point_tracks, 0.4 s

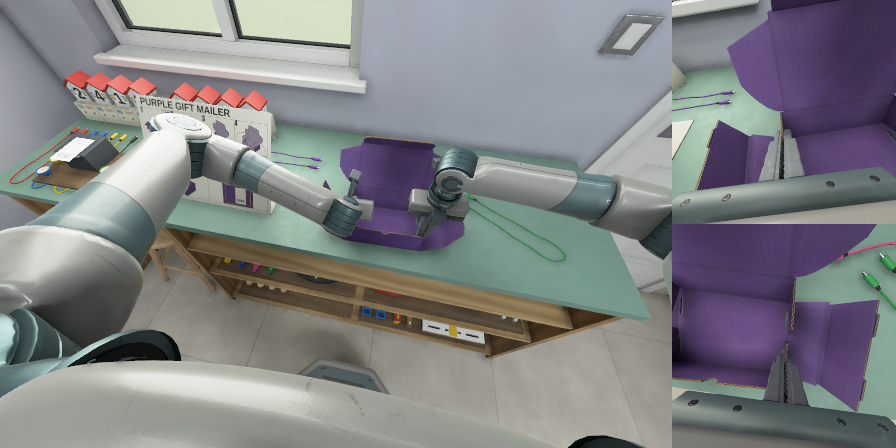R 244 29 730, 2 52 85, 98 16 -12, 2. L 51 -75 791, 15 -23 96, 98 16 -11, 3. Base. Head 11 54. Camera 1450, 0 -58 -82
0: (433.5, 209.3, 0.627)
1: (416.4, 232.4, 0.731)
2: (424.3, 233.6, 0.728)
10: (347.5, 204.8, 0.676)
11: (355.1, 199.2, 0.790)
12: (347.8, 198.1, 0.793)
base: (0.000, 0.000, 0.000)
head: (0.200, 0.950)

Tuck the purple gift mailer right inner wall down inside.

0: (433.1, 209.0, 0.631)
1: (411.7, 231.6, 0.736)
2: (428.7, 234.3, 0.730)
10: (347.2, 216.7, 0.689)
11: (355.2, 203.3, 0.797)
12: (348.9, 202.4, 0.799)
head: (0.199, 0.950)
